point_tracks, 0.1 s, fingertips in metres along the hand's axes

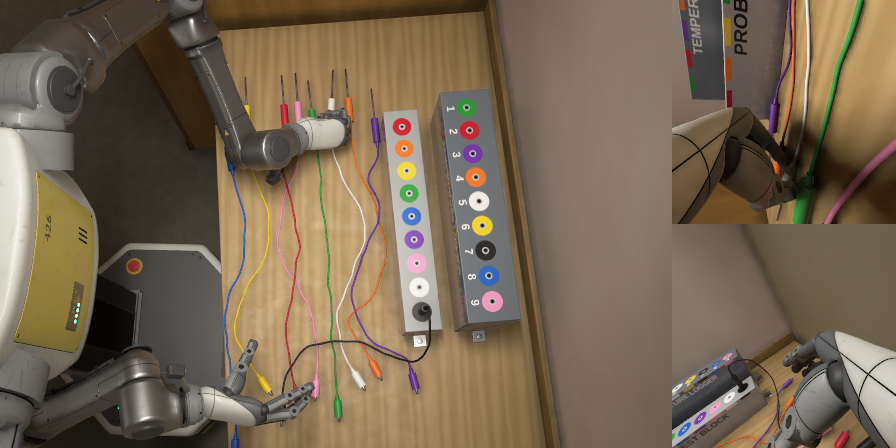R -97 246 1225, 56 -52 65, 76 63 -16, 104, tips 9 -10 133, 25 112 135, 7 113 135, -11 113 131. L -11 -227 1548, 6 -53 85, -100 -8 2, 8, tips 16 -34 135, 17 -69 135, 7 -47 80, -11 -44 71. Base. Camera 1460, -1 -24 -97
0: (232.3, 414.9, 1.147)
1: (251.2, 342.9, 1.235)
2: (305.5, 390.5, 1.215)
3 thumb: (0.009, -0.010, 0.133)
4 index: (0.025, 0.112, 0.135)
5 middle: (0.007, 0.113, 0.135)
6 ring: (-0.011, 0.113, 0.131)
10: (326.0, 142.1, 1.446)
11: (323.7, 117.6, 1.548)
12: (336.5, 118.6, 1.547)
13 thumb: (0.016, -0.034, 0.135)
14 index: (0.017, -0.069, 0.135)
15 middle: (0.007, -0.047, 0.080)
16 ring: (-0.011, -0.044, 0.071)
base: (0.000, 0.000, 0.000)

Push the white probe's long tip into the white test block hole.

0: (232.4, 415.0, 1.147)
1: (251.3, 342.9, 1.235)
2: (305.6, 390.5, 1.215)
10: (326.1, 142.0, 1.447)
11: (325.5, 117.8, 1.549)
12: (334.7, 118.5, 1.548)
13 thumb: (0.017, -0.041, 0.134)
14 index: (0.016, -0.065, 0.135)
